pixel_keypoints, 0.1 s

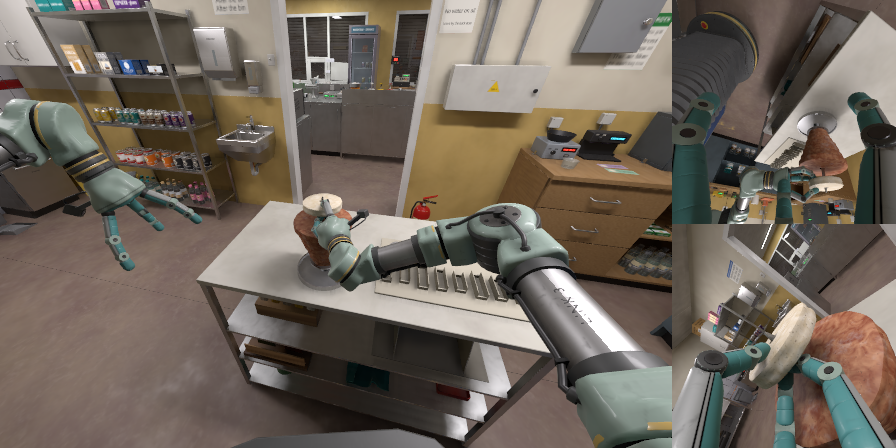R -31 -33 702, -25 -53 81, 11 81 57, 14, tips 0 -25 145, 0 8 144, -10 8 142. L -374 23 519, 37 75 54, -63 -22 74, 142, tips 0 82 147, 71 -41 147, -71 -41 147. Base. Camera 650, 0 -82 -57

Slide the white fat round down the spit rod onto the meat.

R499516502487473501489493508t500532481i471475464m527482476 L277445499323502499330531499 B500500500
